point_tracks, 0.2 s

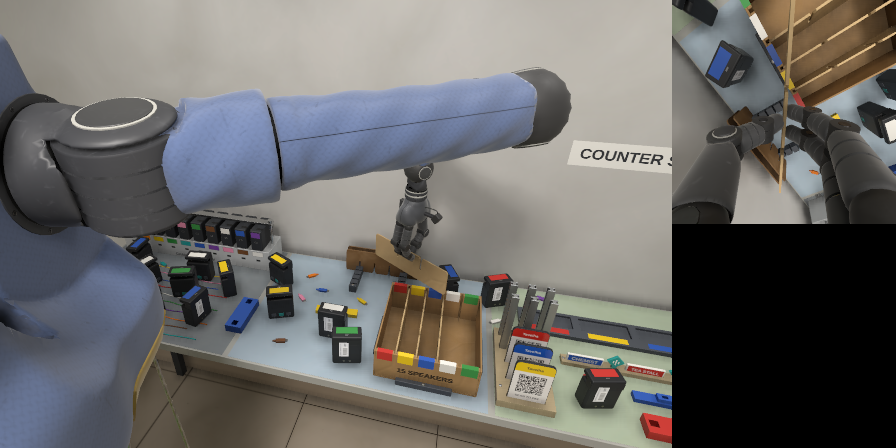R 217 78 1272, 1 85 53, -76 35 -55, 0, tips 0 -11 176, 15 11 178, -15 11 178. Base. Camera 923, -1 -86 -51
0: (412.8, 214.3, 1.209)
1: (411.5, 248.4, 1.277)
2: (407.0, 251.1, 1.266)
3: (0.000, -0.011, 0.176)
4: (0.015, 0.011, 0.178)
5: (-0.015, 0.011, 0.178)
base: (0.000, 0.000, 0.000)

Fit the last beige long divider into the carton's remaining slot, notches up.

0: (427.4, 224.5, 1.164)
1: (425.9, 260.0, 1.230)
2: (420.0, 261.9, 1.223)
3: (0.000, -0.003, 0.172)
4: (0.015, 0.005, 0.176)
5: (-0.015, 0.004, 0.175)
base: (0.000, 0.000, -0.001)
